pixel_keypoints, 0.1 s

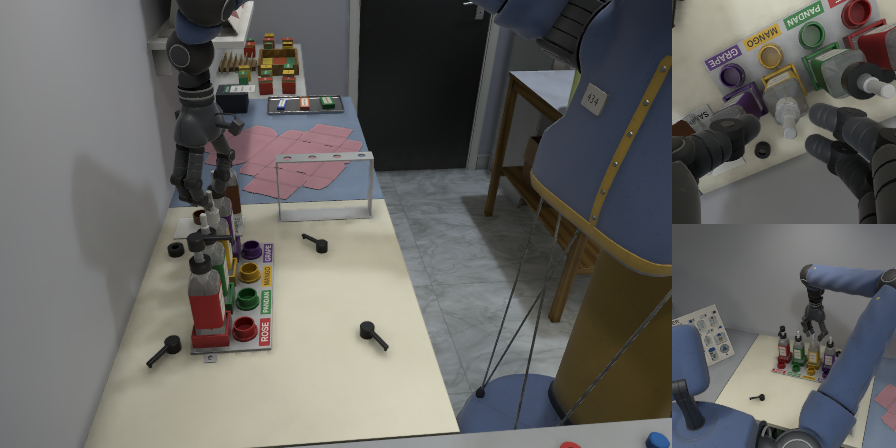R -243 -64 980, -1 84 54, -41 49 -77, 41, tips 0 -32 177, 15 31 178, -15 31 178. Base. Camera 710, 0 -83 -55

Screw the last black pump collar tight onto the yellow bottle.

R361335485379414489359437483t500499500i500502500m500501500 B500500500
